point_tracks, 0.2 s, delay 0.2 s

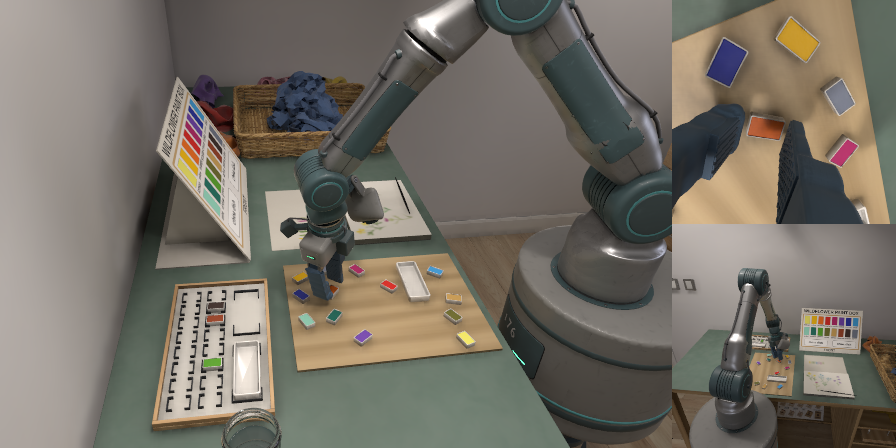R -5 103 991, 8 69 72, 47 -66 59, 32. Base. Camera 671, 4 -83 -55
0: (327.0, 234.2, 0.905)
1: (326.0, 286.4, 0.976)
2: (338.8, 267.1, 1.006)
base: (0.000, 0.000, 0.000)

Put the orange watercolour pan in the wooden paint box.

0: (329.5, 239.0, 0.917)
1: (327.9, 290.6, 0.988)
2: (341.1, 270.6, 1.019)
